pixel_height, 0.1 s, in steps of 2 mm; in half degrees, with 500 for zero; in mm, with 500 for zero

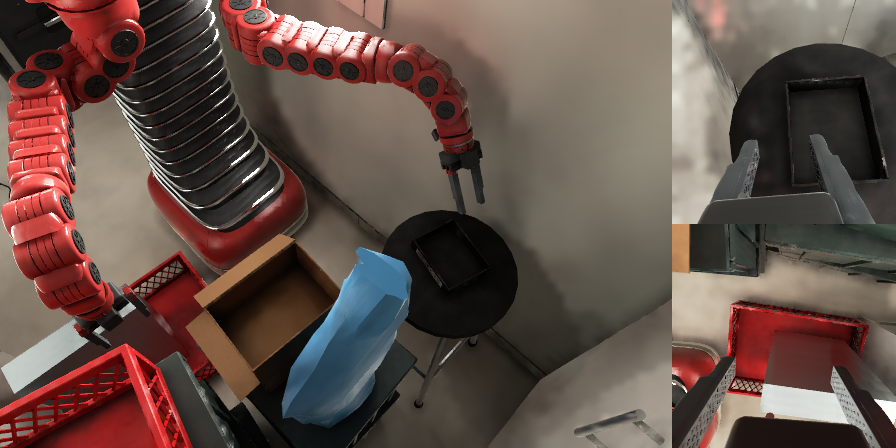R -417 946 303, -1 100 1, -71 1 -70, 80. L 298 941 584, 30 80 -52, -87 0 -50, 42. Camera 1729, 0 87 49, 100 0 0

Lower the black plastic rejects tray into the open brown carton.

R129330377 L467209380
